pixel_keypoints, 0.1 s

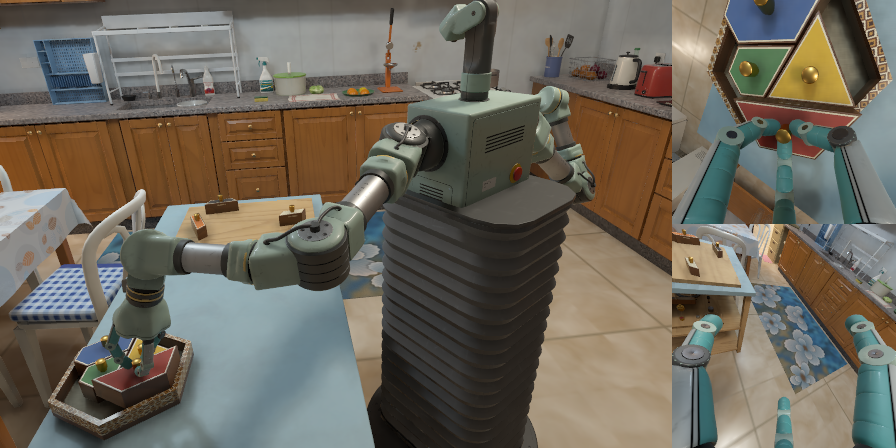R 484 -336 1509, -76 18 62, 56 -30 77, 142, tips 0 -82 147, 71 41 147, -71 41 147. L -365 257 815, -26 88 40, 37 -29 88, 13, tips 0 16 146, 13 -6 145, -12 -6 145. Base. Camera 665, -4 -90 -43

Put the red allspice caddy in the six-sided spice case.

R675334500632356500647348500t500500500i500500500 L309634504307706497298715511t500486492i488511492m513510492 B500500500
